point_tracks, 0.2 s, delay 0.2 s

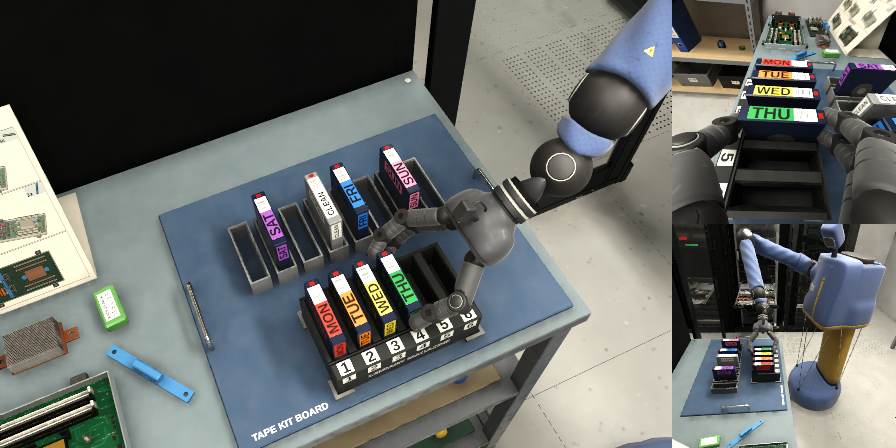R 93 82 899, -75 59 30, -39 -76 51, 96, tips 0 -62 176, 15 56 178, -15 56 178. Base. Camera 900, -4 -55 -84
0: (469.7, 231.5, 0.863)
1: (419.6, 315.4, 0.869)
2: (383.1, 248.8, 0.929)
3: (0.000, -0.062, 0.176)
4: (0.015, 0.056, 0.178)
5: (-0.015, 0.056, 0.178)
base: (0.000, 0.000, 0.000)

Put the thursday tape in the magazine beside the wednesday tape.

0: (470.1, 230.9, 0.859)
1: (422.0, 318.4, 0.864)
2: (382.0, 245.9, 0.929)
3: (0.000, -0.068, 0.176)
4: (0.015, 0.064, 0.178)
5: (-0.015, 0.064, 0.178)
